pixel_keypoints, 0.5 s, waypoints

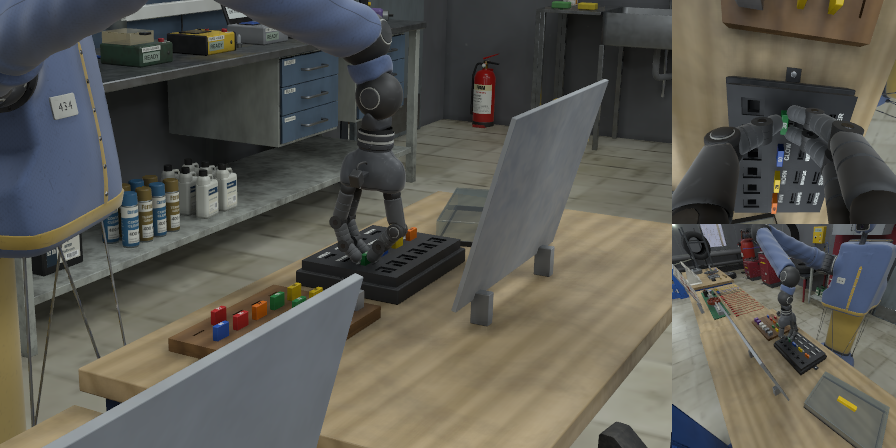R 52 44 1881, -6 95 30, -89 -19 42, 2, tips 0 -12 175, 15 13 177, -15 12 177. Base. Camera 624, 1 -96 -27

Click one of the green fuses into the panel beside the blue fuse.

R534433500537539499522534501t500497500i500503500m500503500 B500500500
